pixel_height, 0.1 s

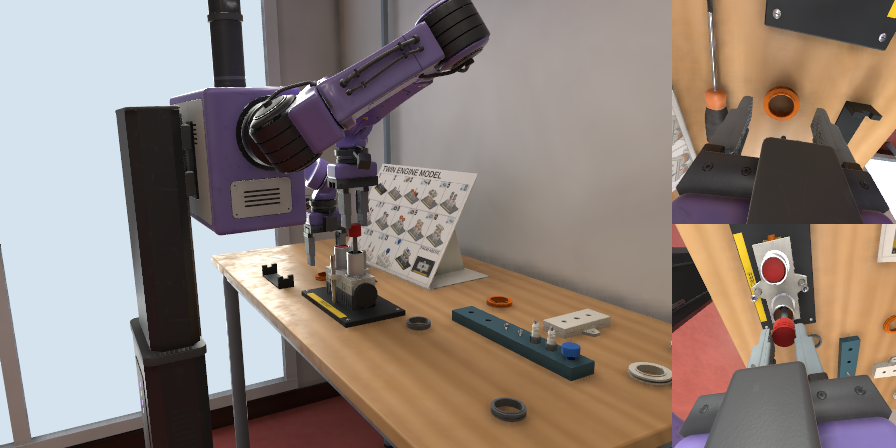R 30 220 1148, 0 100 -1, 91 0 42, 27. L -39 357 1373, 0 100 0, -91 0 -42, 72. Base. Camera 416, -1 19 98, 100 4 0

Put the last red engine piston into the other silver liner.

R353233167501500500473 L325257059 B500500500
